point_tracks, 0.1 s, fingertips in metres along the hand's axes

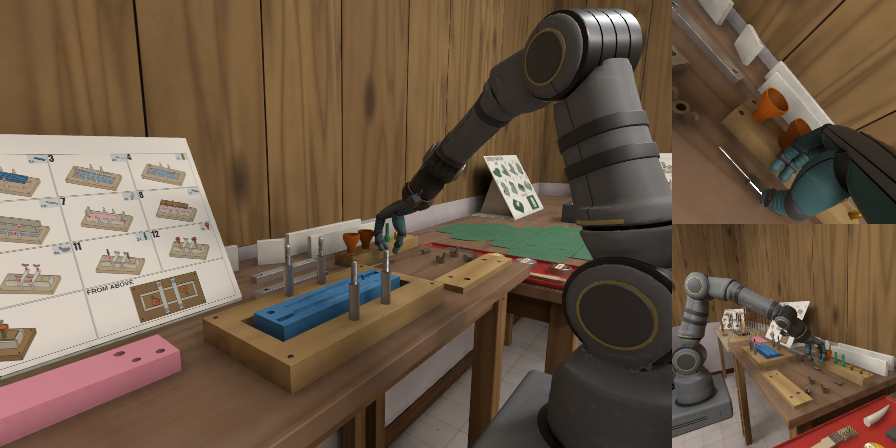R 115 49 829, -1 96 26, -70 -19 69, 18, tips 13 24 104, 20 55 105, 6 55 106. Base. Camera 238, -1 -98 -18
0: (391.2, 190.7, 0.798)
1: (395.8, 248.1, 0.816)
2: (381.8, 244.0, 0.842)
3 thumb: (0.013, 0.024, 0.104)
4 index: (0.020, 0.055, 0.105)
5 middle: (0.006, 0.055, 0.106)
base: (0.000, 0.000, 0.000)

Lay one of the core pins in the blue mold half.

0: (390.8, 193.7, 0.798)
1: (395.3, 251.0, 0.817)
2: (381.4, 246.8, 0.843)
